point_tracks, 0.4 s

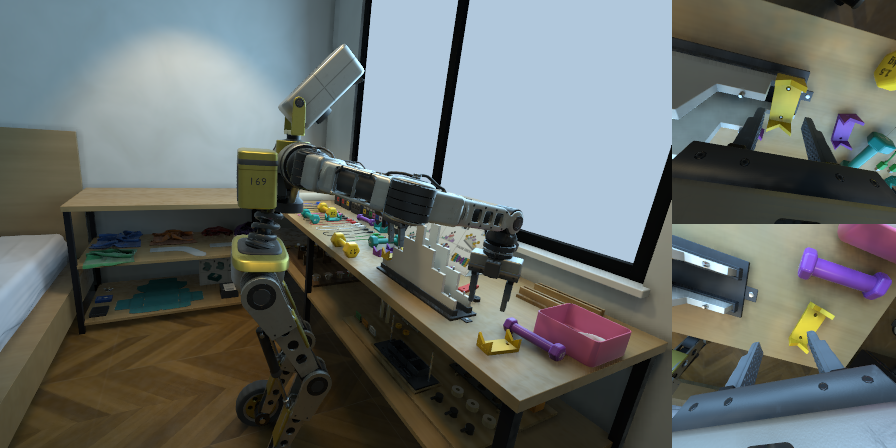R 375 191 829, -8 96 26, 82 21 -53, 63. L 219 63 1220, 4 95 31, -42 -26 87, 52. Base. Camera 471, 8 -96 -25
0: (496.1, 254.4, 0.798)
1: (469.0, 294.4, 0.851)
2: (504.4, 305.5, 0.807)
10: (395.4, 208.7, 1.183)
11: (389.5, 237.4, 1.251)
12: (400.7, 243.4, 1.188)
base: (0.000, 0.000, 0.000)

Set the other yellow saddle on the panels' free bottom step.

0: (502.9, 262.4, 0.784)
1: (476.3, 300.7, 0.848)
2: (511.1, 316.5, 0.782)
10: (395.4, 208.6, 1.183)
11: (389.5, 237.3, 1.251)
12: (400.8, 243.3, 1.188)
